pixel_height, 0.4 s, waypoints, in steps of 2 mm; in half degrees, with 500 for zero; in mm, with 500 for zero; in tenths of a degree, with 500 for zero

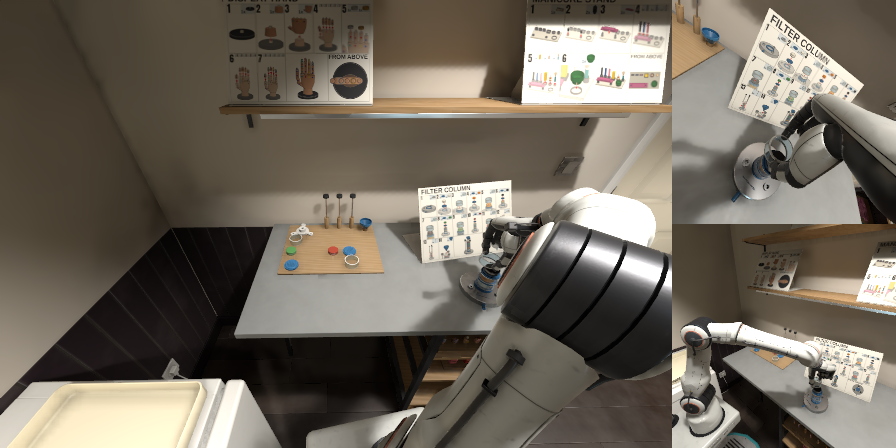R 500 502 529, 0 100 1, 9 -1 100, 31, tips 21 30 176, 21 102 178, 9 64 89, -15 61 80, -31 60 72. Base. Camera 1553, 0 57 82, 100 0 0

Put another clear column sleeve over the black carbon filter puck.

R497260522499500500485t501511498i501489498m500500500r500500500l501500500 B500500500
